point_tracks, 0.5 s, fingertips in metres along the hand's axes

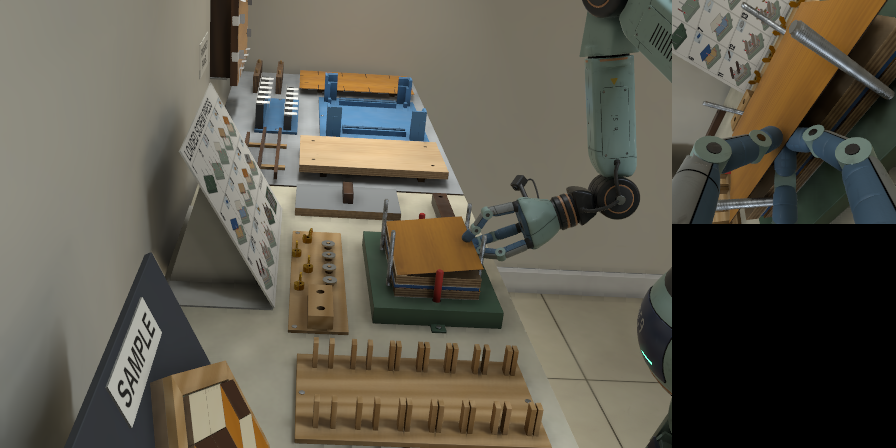R 236 31 1467, -94 32 11, 34 86 38, 3, tips 0 -10 146, 8 5 145, -7 5 145. Base. Camera 671, 7 -92 -40
0: (537.7, 219.1, 1.453)
1: (469.0, 235.5, 1.463)
2: (472.6, 246.7, 1.471)
3 thumb: (0.000, -0.010, 0.146)
4 index: (0.008, 0.005, 0.145)
5 middle: (-0.007, 0.005, 0.145)
base: (0.000, 0.000, 0.000)

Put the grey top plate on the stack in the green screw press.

0: (548.9, 217.3, 1.453)
1: (479.1, 230.7, 1.460)
2: (484.5, 247.8, 1.473)
3 thumb: (0.000, -0.015, 0.147)
4 index: (0.013, 0.008, 0.146)
5 middle: (-0.014, 0.008, 0.147)
